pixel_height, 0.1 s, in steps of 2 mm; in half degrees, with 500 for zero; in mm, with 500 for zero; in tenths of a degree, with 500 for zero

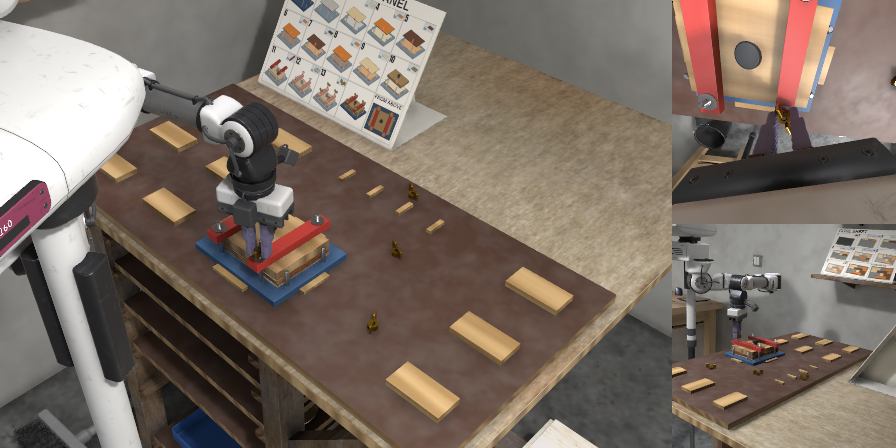R -122 860 994, 0 100 0, 92 0 -38, 17. Base. Camera 1837, 0 63 77, 100 0 0

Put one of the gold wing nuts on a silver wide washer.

R258247488500500500524
